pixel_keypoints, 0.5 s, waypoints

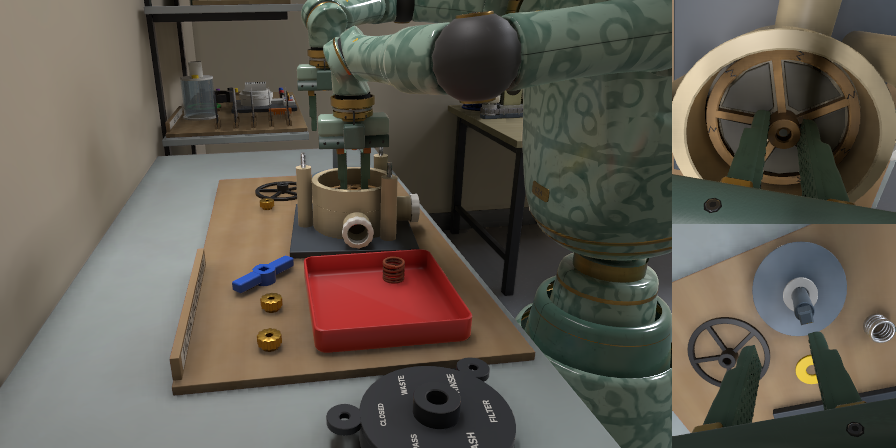R -21 -209 1140, 1 93 37, 100 -1 0, 38. L 30 -61 906, 3 92 38, 100 -3 0, 23. Base. Camera 372, -2 -93 -37

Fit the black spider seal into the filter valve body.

R451310477439398480468398477 L516338500523445500510445500
